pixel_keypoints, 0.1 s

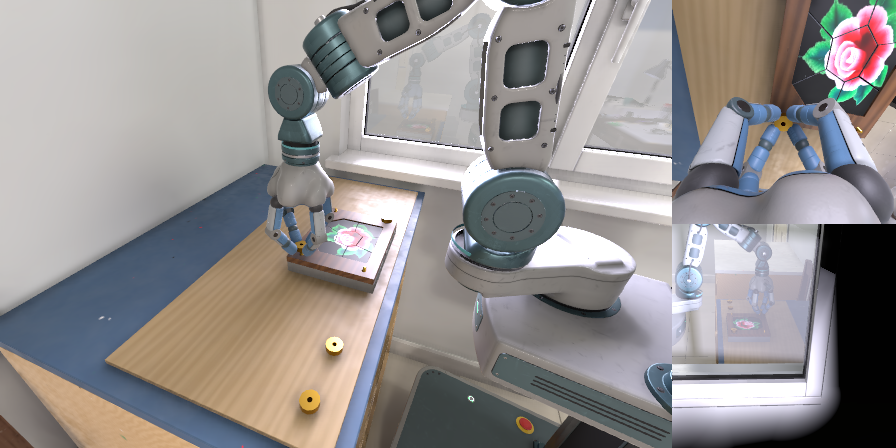R -64 34 569, -5 86 51, 59 43 -68, 20, tips 0 -19 156, 18 0 156, 0 20 157, -21 0 157. Base. Camera 393, 4 -86 -51

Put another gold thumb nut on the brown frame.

R464440504462523495469534513t500506497i490500495m500490495r509500496 B500500500
